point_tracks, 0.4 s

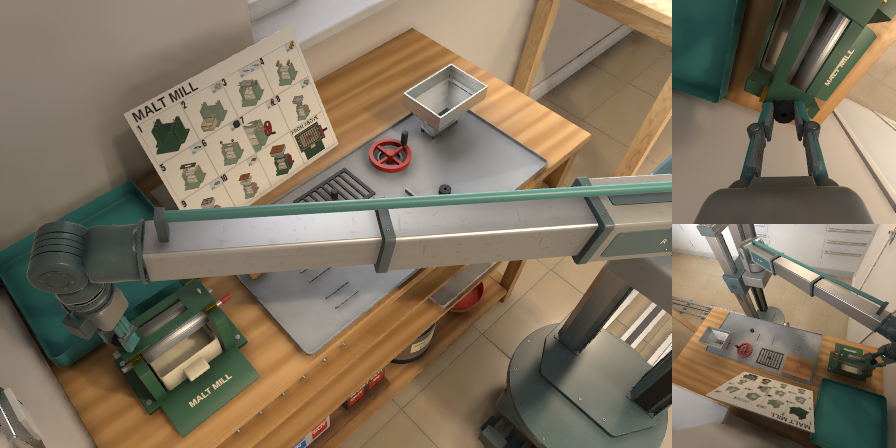R -344 180 880, 1 61 80, 94 27 -22, 26. Base. Camera 970, -1 -61 -79
0: (91.5, 298.8, 0.785)
1: (106.6, 331.6, 0.885)
2: (131.2, 340.9, 0.875)
base: (0.000, 0.000, 0.000)

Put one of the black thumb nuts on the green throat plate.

0: (90.9, 298.9, 0.786)
1: (119.3, 330.8, 0.887)
2: (117.3, 342.3, 0.875)
